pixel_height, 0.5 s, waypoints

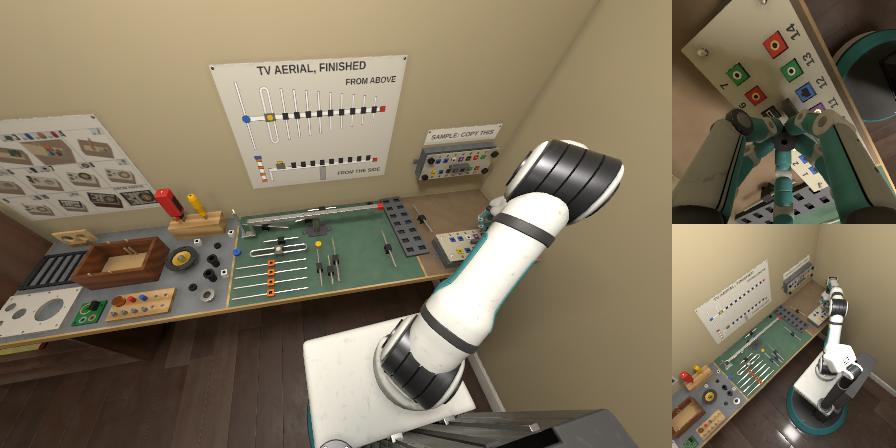R 562 651 520, -1 100 -1, -98 -1 -19, 19, tips 0 -16 145, 16 -6 145, 11 14 146, -11 14 146, -16 -5 145. Base. Camera 758, 0 77 64, 100 0 0

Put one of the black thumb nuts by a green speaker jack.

R511220107500489499485t500516490i478509485m486481484r516480484l523505485 B500500500
